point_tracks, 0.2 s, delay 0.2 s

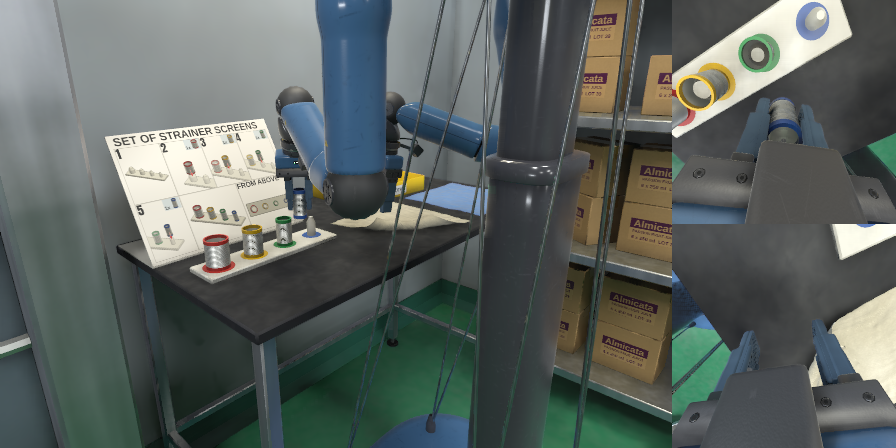R 99 -50 1125, -10 95 31, -53 -31 79, 58. L -83 -48 1064, 0 88 48, 100 -4 7, 31. Base. Camera 1223, -2 -95 -32
0: (382.6, 152.9, 1.088)
1: (386.2, 207.0, 1.094)
2: (366.8, 198.0, 1.156)
10: (296.3, 151.9, 1.006)
11: (309.9, 201.5, 1.066)
12: (287.4, 202.4, 1.062)
base: (0.000, 0.000, 0.000)

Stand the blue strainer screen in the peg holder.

0: (382.7, 152.9, 1.088)
1: (386.3, 207.0, 1.094)
2: (366.9, 198.0, 1.156)
10: (304.3, 150.0, 1.091)
11: (315.6, 196.0, 1.150)
12: (296.8, 196.8, 1.147)
